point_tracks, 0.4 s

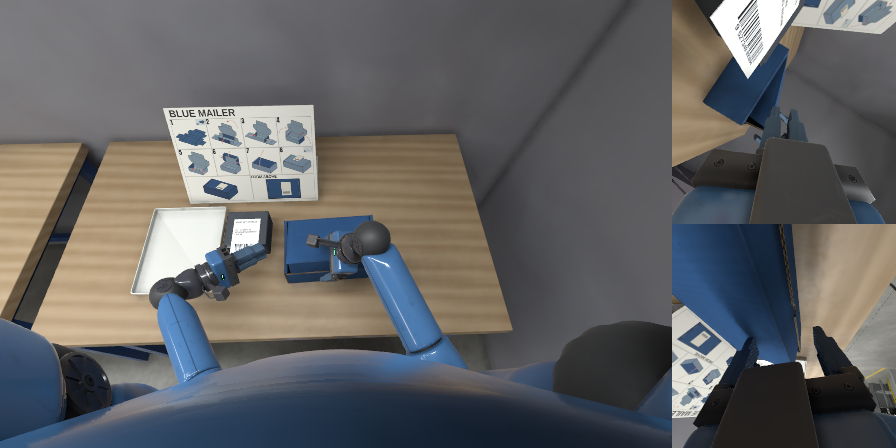R -26 96 807, -43 29 86, 6 95 -29, 80. L -197 71 806, 79 -39 48, 0 -78 -63, 13. Base. Head -2 61. Camera 877, 0 -48 -88
0: (346.2, 250.0, 0.704)
1: (324.0, 241.3, 0.821)
2: (325.9, 279.6, 0.792)
10: (212.6, 272.2, 0.749)
11: (257.2, 246.0, 0.795)
12: (259.2, 255.3, 0.816)
base: (0.000, 0.000, 0.000)
head: (-0.033, 1.068)

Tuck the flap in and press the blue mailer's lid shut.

0: (346.8, 252.5, 0.727)
1: (324.6, 245.7, 0.844)
2: (327.0, 282.9, 0.811)
10: (212.6, 271.9, 0.749)
11: (257.2, 245.9, 0.796)
12: (259.2, 255.3, 0.816)
head: (-0.034, 1.068)
